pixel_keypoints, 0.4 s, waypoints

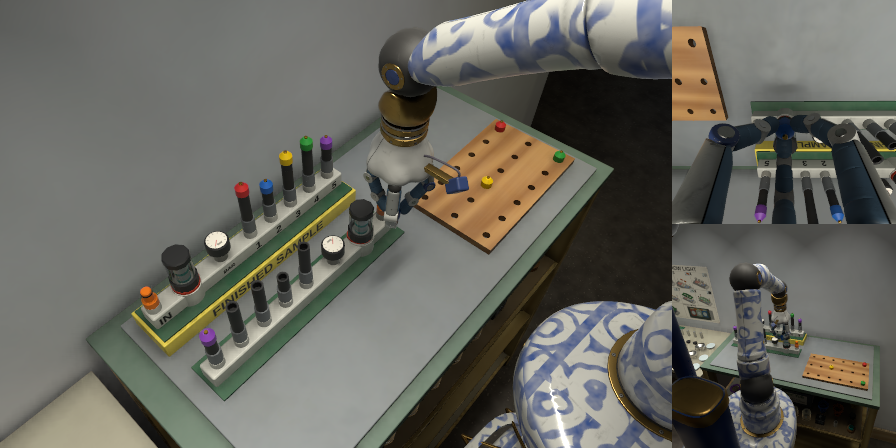R 86 -22 815, 0 63 78, -96 23 -18, 14, tips 0 -14 146, 14 8 146, -13 8 146. Base. Camera 770, -1 -64 -77

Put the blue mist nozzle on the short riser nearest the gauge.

R451437412465526420450531423t500515492i480488488m519488488
